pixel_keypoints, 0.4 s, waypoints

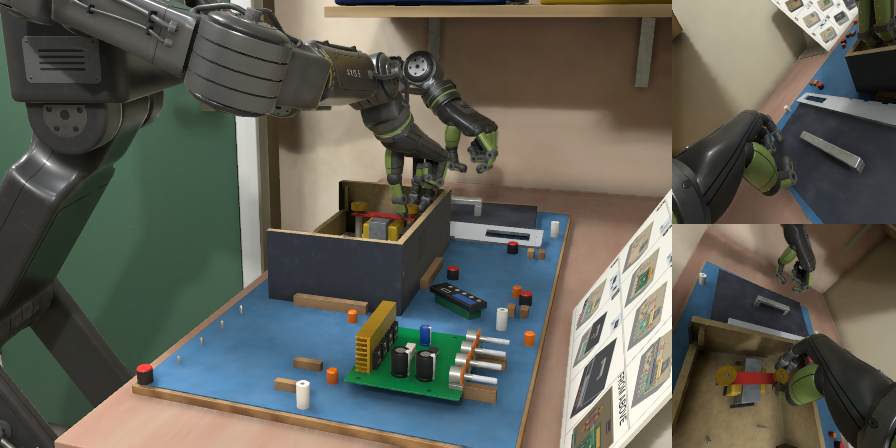R 112 -28 1122, 0 96 29, 74 -20 65, 16, tips 15 31 125, 24 62 126, 6 63 125, -10 43 56, -22 42 51. L 247 -89 1339, 12 98 16, -67 -4 74, 11, tips 18 -28 106, 18 -66 108, 6 -43 74, -10 -40 66, -22 -39 60. Base. Camera 390, -1 -96 -29

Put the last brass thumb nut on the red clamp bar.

R575356500563477495582468505t501492500i499508500m500508500r500500501l501499501 L629326500627425502643425499t500500500i500501500m500500500r500500500l500500500 B500499500
